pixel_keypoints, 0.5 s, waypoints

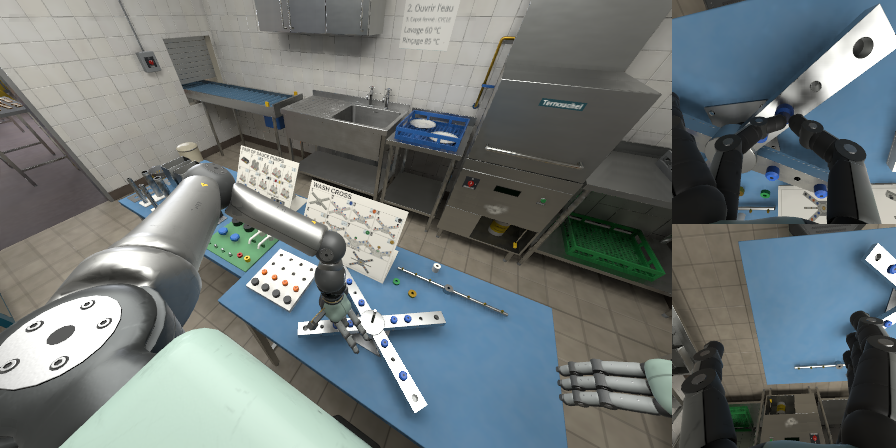R 452 291 346, 0 73 69, -86 -34 37, 126, tips 0 -75 145, 23 74 147, 0 74 147, -23 74 147. L 0 301 692, 6 76 65, -71 -42 56, 1, tips 0 14 143, 23 -100 131, 0 -5 143, -23 -99 132. Base. Head 30 43. Camera 786, 0 -73 -69

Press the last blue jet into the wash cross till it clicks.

R870758499855830499731738499t500500500i500500500m500500500r500500500 L497615505498643501501647508t500494499i500511508m500507499r500510507 B500500500
